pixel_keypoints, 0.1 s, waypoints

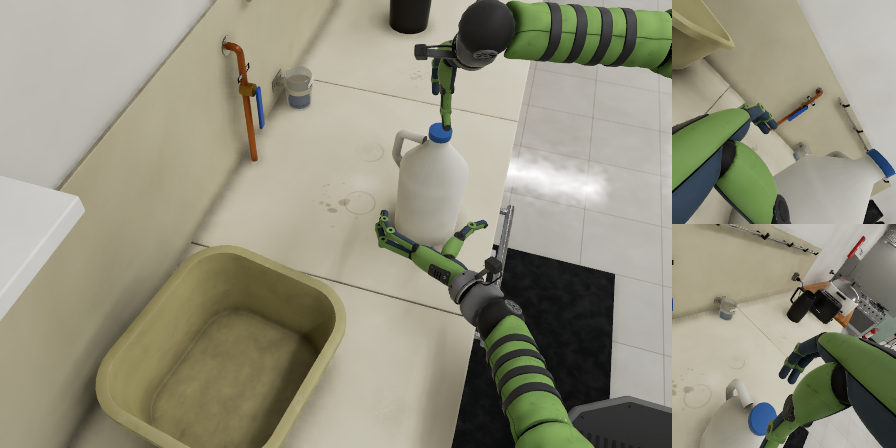R 192 -211 1102, 0 64 77, -2 -77 64, 82, tips 15 -7 143, 23 89 144, 6 89 144. L 186 -16 1175, 9 -72 69, 100 7 -6, 118, tips 15 50 124, 23 -134 127, 6 -135 127. Camera 1039, 0 -64 -77

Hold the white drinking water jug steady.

R614238503609353501600295504t500500500i500501500m500501500 L596558502631490502559483502t500501500i500500500m500500500
